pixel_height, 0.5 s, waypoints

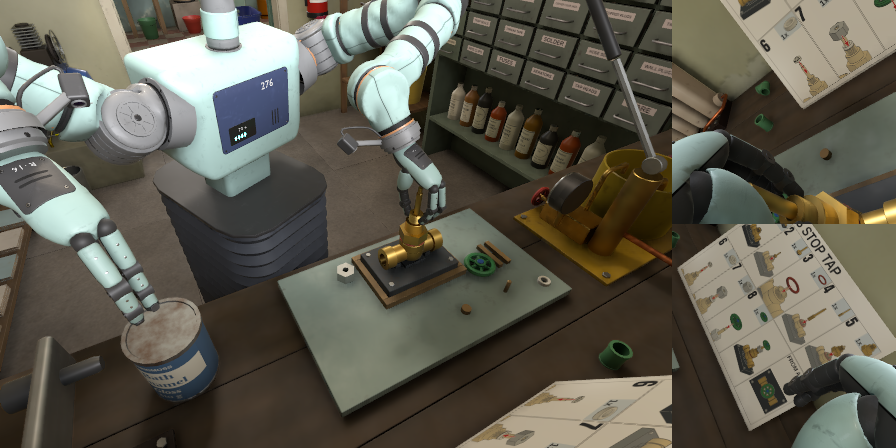R -199 238 208, 0 100 0, 77 0 -63, 81, tips 13 -10 103, 18 89 104, 3 90 105. L 126 378 459, 0 100 0, -79 -1 62, 14, tips 14 -26 104, 20 -54 105, 5 -52 105. Base. Camera 533, -1 66 75, 100 2 0

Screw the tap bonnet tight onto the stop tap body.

R113276294 L415212155500623500486t500486495i499507497m500508497 B500500500
